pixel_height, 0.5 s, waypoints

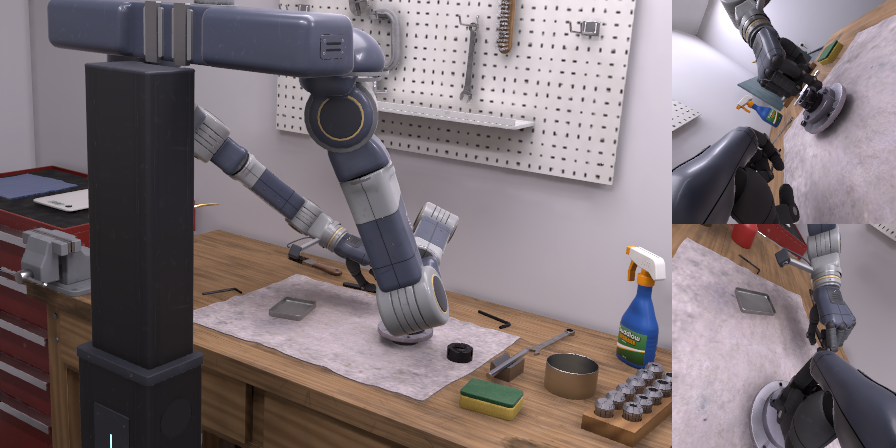R 142 608 1625, 1 100 0, -38 0 93, 0, tips 21 44 80, 17 48 124, 6 43 74, -10 40 66, -22 39 60. L 126 621 1788, 51 86 -1, -67 41 62, 8, tips 17 -31 106, 18 -64 107, 7 -44 74, -10 -40 66, -21 -39 59. Base. Camera 677, 1 26 97, 100 -4 0

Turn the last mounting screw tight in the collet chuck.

R394309070499367500500t500500500i500499500m500500500r500500500l500500500 L380289056500500500501t500500500i500500500m500500500r500500500l500500500 B500500500
